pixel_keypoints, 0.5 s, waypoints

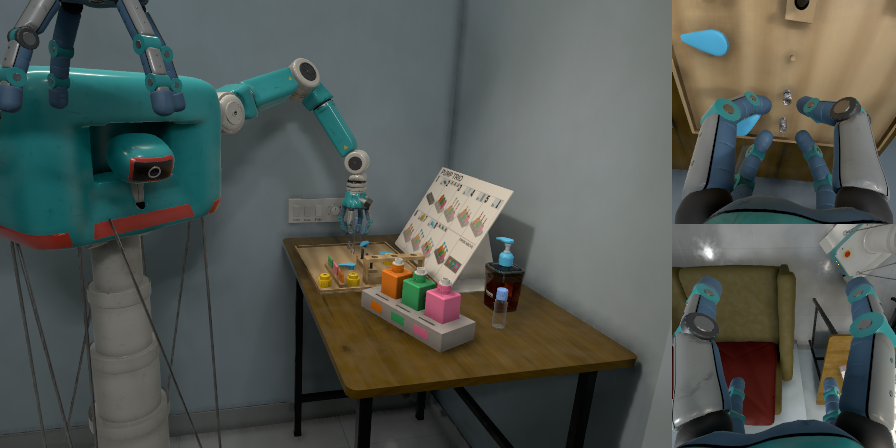R -193 -105 396, -3 97 26, 54 -20 82, 126, tips 0 -73 123, 72 0 123, 0 72 123, -72 0 123. L 59 22 1463, -2 97 26, -40 23 -89, 36, tips 0 25 123, 24 0 123, 0 -25 123, -25 0 123. Base. Camera 1222, 3 -97 -26

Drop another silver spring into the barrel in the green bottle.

R256107499175310499341315499 L519462504514521507520516500t500495500i494500500m500505500r505500500 B500500500
